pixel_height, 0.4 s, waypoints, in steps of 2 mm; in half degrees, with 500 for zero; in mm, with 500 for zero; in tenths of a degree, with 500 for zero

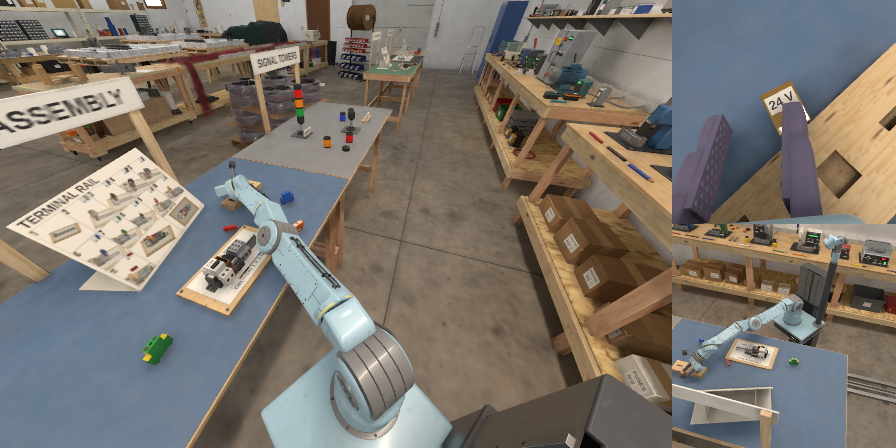R -464 556 860, -51 43 74, 83 1 56, 34. Base. Camera 1468, 0 67 74, 100 0 0

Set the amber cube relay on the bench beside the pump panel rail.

R232186455500500499500 B500500500
